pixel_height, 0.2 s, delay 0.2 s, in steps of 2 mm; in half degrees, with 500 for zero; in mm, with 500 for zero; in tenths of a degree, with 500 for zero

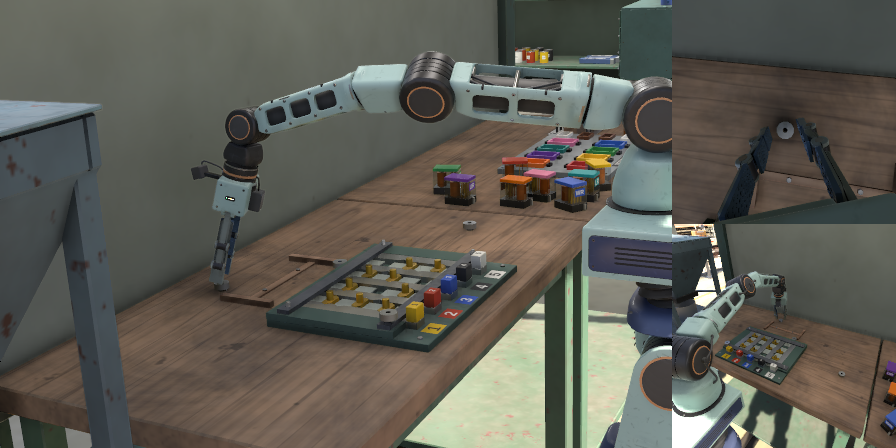R -256 613 1830, -28 96 4, 13 0 99, 44. Base. Camera 1539, -2 28 96, 100 6 0

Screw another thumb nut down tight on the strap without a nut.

R221275454500500500493
